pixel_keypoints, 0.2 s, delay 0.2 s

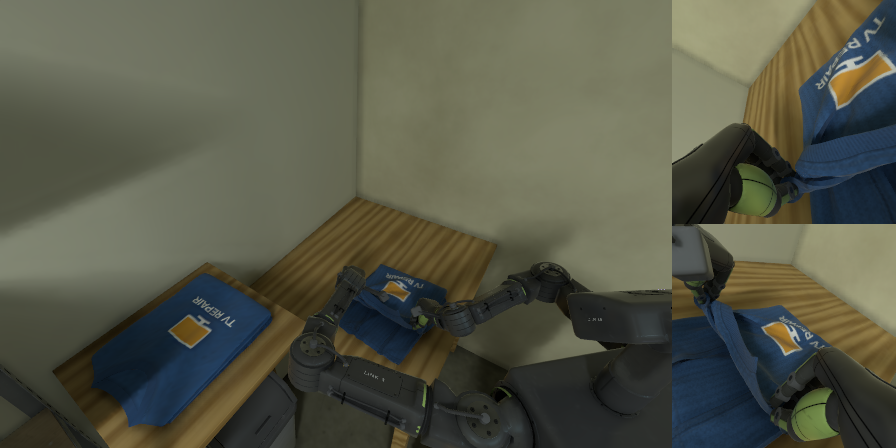R 246 311 1009, -28 72 63, 6 -65 76, 0, tips 14 38 125, 22 51 126, 2 52 127, -13 47 121, -28 49 109. L 56 229 1126, -19 64 74, -34 66 -67, 0, tips 15 -39 125, 21 -53 126, 3 -49 126, -13 -47 121, -28 -49 109. Base. Camera 1745, -2 -80 -60

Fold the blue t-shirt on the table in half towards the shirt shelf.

R588636497571670501570660500t505532485i498482491m502489494r500500500l500500500 L518589500508616504510608503t503470485i499521491m502509495r500500500l500500500 B500500500
